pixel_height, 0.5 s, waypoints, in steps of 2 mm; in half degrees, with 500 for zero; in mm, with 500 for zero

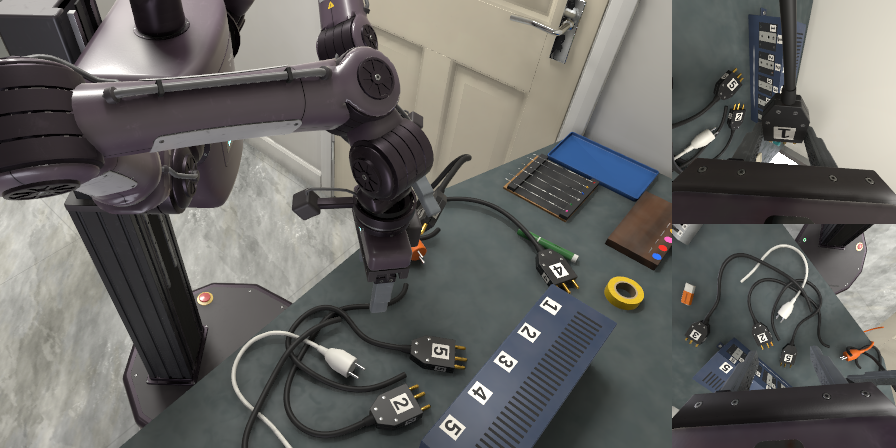R 53 566 435, -3 100 5, -14 -5 99, 70. L 127 580 562, 44 49 -75, 40 -86 -32, 53. Camera 1609, 1 73 68, 100 -1 0

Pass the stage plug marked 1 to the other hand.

R401208546511461504472 L388222511507532472490
